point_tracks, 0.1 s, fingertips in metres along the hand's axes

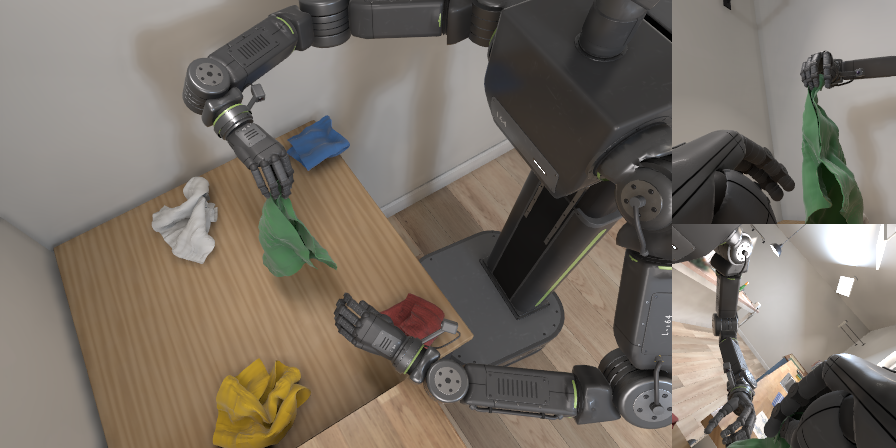R -84 -62 760, 32 78 54, 60 27 -75, 0, tips 9 47 98, 18 38 103, 1 50 107, -11 40 102, -23 43 92. L 35 142 831, -44 -41 80, 74 34 58, 30, tips 13 -18 105, 17 -60 105, 3 -61 105, -10 -61 102, -23 -63 92. Base. Camera 1802, -9 -48 -87
0: (254.4, 120.4, 0.695)
1: (281.2, 184.4, 0.768)
2: (287.5, 187.0, 0.753)
3 thumb: (0.009, 0.047, 0.098)
4 index: (0.018, 0.038, 0.103)
5 middle: (0.001, 0.050, 0.107)
6 ring: (-0.011, 0.040, 0.102)
7 little: (-0.023, 0.043, 0.092)
10: (389.9, 342.4, 0.735)
11: (364.1, 304.6, 0.846)
12: (344.3, 298.1, 0.816)
13 thumb: (0.013, -0.018, 0.105)
14 index: (0.017, -0.060, 0.105)
15 middle: (0.003, -0.061, 0.105)
16 ring: (-0.010, -0.061, 0.102)
17 little: (-0.023, -0.063, 0.092)
base: (0.000, 0.000, 0.000)

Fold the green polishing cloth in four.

0: (254.3, 120.6, 0.695)
1: (281.2, 184.5, 0.768)
2: (287.5, 187.1, 0.753)
3 thumb: (0.017, 0.067, 0.085)
4 index: (0.016, 0.027, 0.096)
5 middle: (0.004, 0.037, 0.100)
6 ring: (-0.011, 0.041, 0.102)
10: (390.1, 331.0, 0.749)
11: (360.0, 292.8, 0.853)
12: (341.4, 291.5, 0.826)
13 thumb: (0.013, -0.021, 0.104)
14 index: (0.017, -0.058, 0.105)
15 middle: (0.003, -0.059, 0.105)
16 ring: (-0.010, -0.059, 0.102)
17 little: (-0.023, -0.062, 0.092)
